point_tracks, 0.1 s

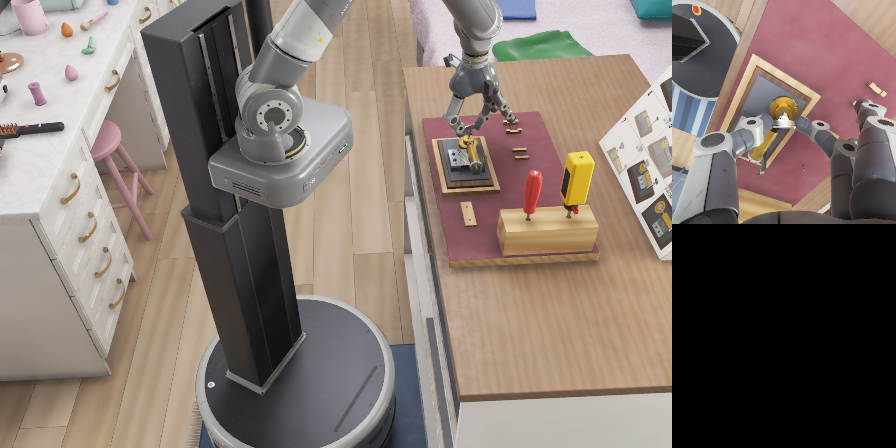R 330 -244 1625, 8 72 69, 87 -39 30, 28, tips 0 -27 175, 30 99 175, 0 24 178, -30 104 173. Base. Camera 1066, -6 -73 -68
0: (472.1, 82.0, 1.541)
1: (460.9, 127.4, 1.618)
2: (476.7, 120.8, 1.632)
3: (0.000, -0.027, 0.175)
4: (0.030, 0.099, 0.175)
5: (0.000, 0.024, 0.178)
6: (-0.030, 0.104, 0.173)
base: (0.000, 0.000, 0.000)

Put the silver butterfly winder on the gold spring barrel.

0: (471.5, 84.3, 1.545)
1: (463.1, 128.4, 1.624)
2: (474.0, 123.7, 1.634)
3: (0.000, -0.014, 0.171)
5: (0.000, 0.004, 0.170)
6: (-0.030, 0.109, 0.169)
